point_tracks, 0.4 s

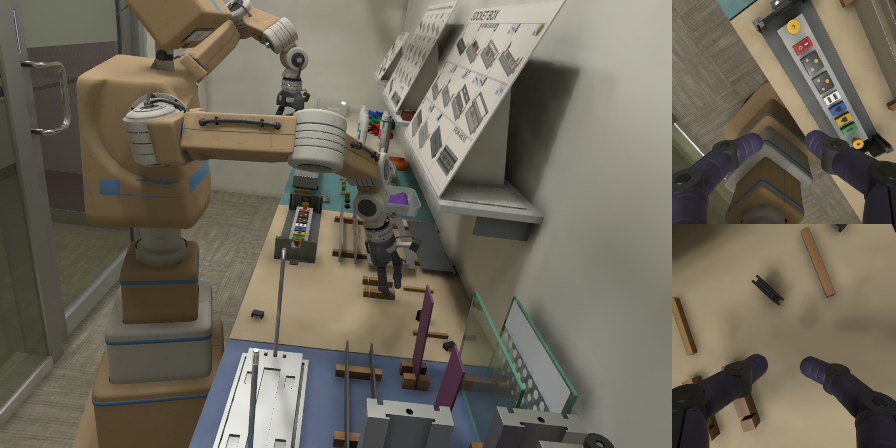R 135 151 1062, 26 85 45, -43 52 -74, 24, tips 0 -21 146, 0 20 147. L -149 -257 1393, -12 91 40, 85 31 -43, 32, tips 0 24 146, 0 -24 147. Base. Camera 627, 12 -91 -40
0: (382.2, 245.0, 1.008)
1: (396.4, 282.0, 1.078)
2: (390.0, 293.9, 1.046)
3: (0.000, -0.021, 0.146)
4: (0.000, 0.020, 0.147)
10: (289.5, 98.6, 1.345)
11: (293.1, 140.5, 1.382)
12: (279.5, 136.7, 1.404)
13: (0.000, 0.024, 0.146)
14: (0.000, -0.024, 0.147)
base: (0.000, 0.000, 0.000)

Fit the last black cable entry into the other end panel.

0: (389.2, 252.4, 1.010)
1: (401.7, 287.5, 1.085)
2: (405.4, 298.9, 1.046)
10: (289.5, 98.5, 1.345)
11: (293.2, 140.4, 1.382)
12: (279.5, 136.6, 1.404)
13: (0.000, 0.025, 0.146)
